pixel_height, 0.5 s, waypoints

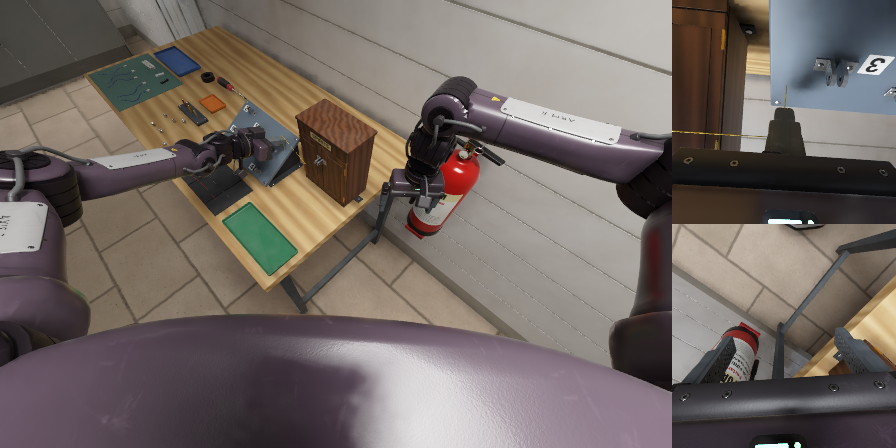R 182 527 353, 0 100 0, -100 0 6, 110. L -173 534 615, 65 41 64, -70 0 71, 0. Base. Camera 664, 0 87 50, 100 0 0

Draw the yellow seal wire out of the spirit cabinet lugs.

R404206138500500500500 L276140140495500505501 B500500500
